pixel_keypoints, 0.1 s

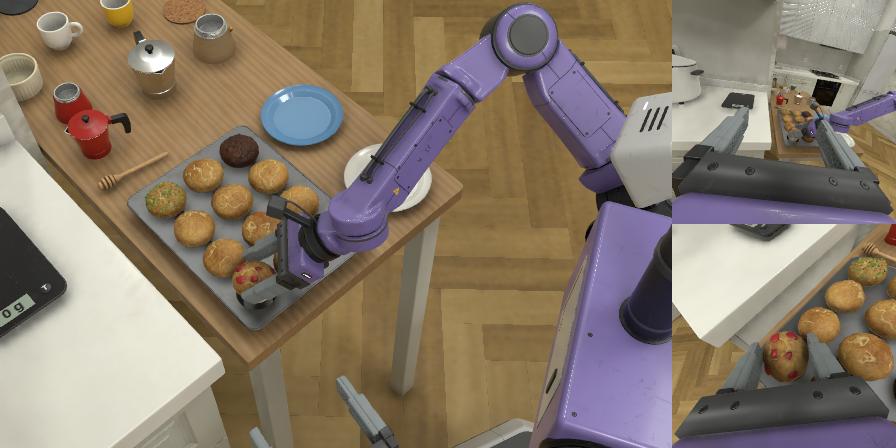R -126 78 1233, -76 41 50, -6 -81 58, 62. L -33 200 836, -54 -64 55, 84 -45 31, 94. Base. Camera 1126, -1 -58 -81

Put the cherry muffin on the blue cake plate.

R477476479417558482419493481 L533894500 B500500500
